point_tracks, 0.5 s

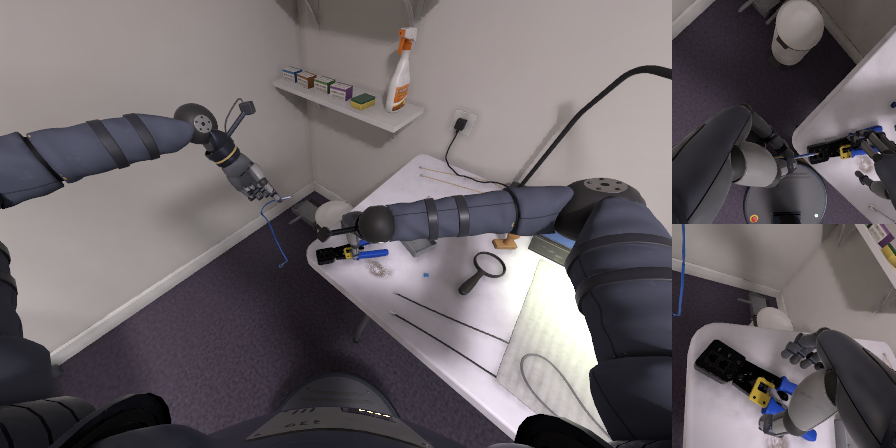R 41 51 636, 0 65 76, -22 -74 63, 75, tips 15 2 124, 21 92 126, 4 92 125, -12 93 122, -28 94 107. L -150 -66 571, 68 72 16, 21 2 -98, 0, tips 16 -41 124, 17 -54 125, 6 -46 62, -10 -43 56, -22 -42 51. Base. Head 2 50. Camera 1323, 0 -65 -76
0: (351.9, 212.3, 0.544)
1: (354.1, 255.1, 0.606)
2: (345.3, 228.4, 0.666)
3: (0.015, 0.002, 0.124)
4: (0.021, 0.092, 0.126)
5: (0.004, 0.092, 0.125)
6: (-0.012, 0.093, 0.122)
7: (-0.028, 0.094, 0.107)
10: (240.9, 161.3, 0.551)
11: (275.7, 196.8, 0.561)
12: (276.1, 197.6, 0.580)
13: (0.016, -0.041, 0.124)
14: (0.017, -0.054, 0.125)
15: (0.006, -0.046, 0.062)
16: (-0.010, -0.043, 0.056)
17: (-0.022, -0.042, 0.051)
base: (0.000, 0.000, 0.000)
head: (0.041, 0.865)

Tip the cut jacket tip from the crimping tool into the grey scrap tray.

0: (351.1, 215.8, 0.555)
1: (352.9, 257.6, 0.617)
2: (345.1, 231.0, 0.677)
4: (0.021, 0.091, 0.126)
5: (0.004, 0.091, 0.125)
13: (0.018, -0.052, 0.121)
14: (0.018, -0.043, 0.122)
16: (-0.010, -0.043, 0.055)
17: (-0.021, -0.042, 0.051)
